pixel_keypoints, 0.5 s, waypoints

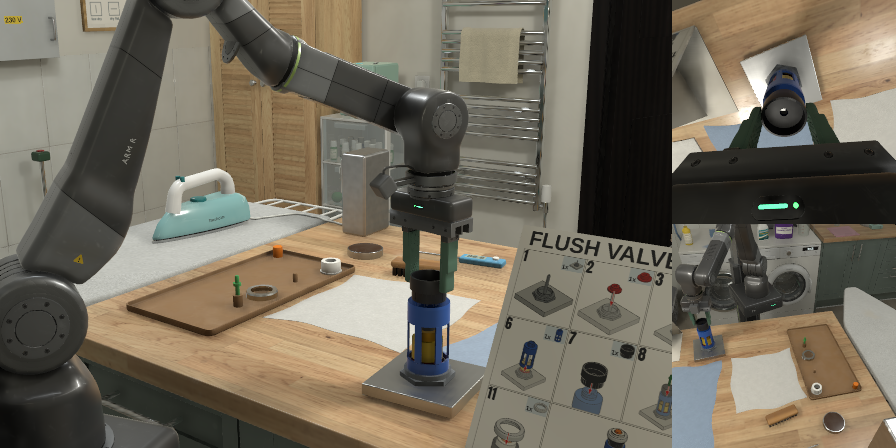R 130 75 1122, 1 97 26, -68 -18 71, 53. Base. Camera 1395, -1 -97 -26

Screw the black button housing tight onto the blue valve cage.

R592454500584591496597568505 B500500500
